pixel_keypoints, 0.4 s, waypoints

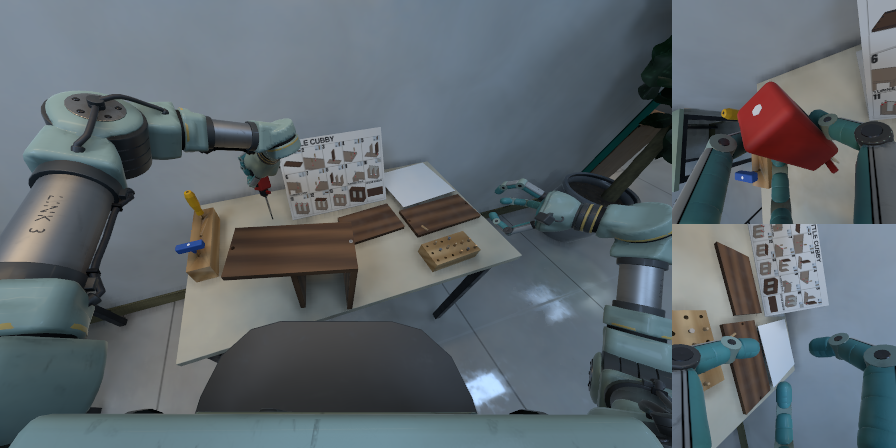R 424 -57 589, -59 -27 76, 42 -91 1, 56, tips 0 -36 137, 31 18 137, -31 18 137. L -256 -156 692, -56 14 82, 77 -29 57, 31, tips 0 38 146, 4 -15 141, -12 -13 143. Base. Head 0 49. Camera 688, 0 -66 -76

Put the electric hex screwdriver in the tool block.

R720482500654484500664449500t500500500i500500500m499501500 L391416512374437460364444459t500453474i501531491m514530480 B500500500
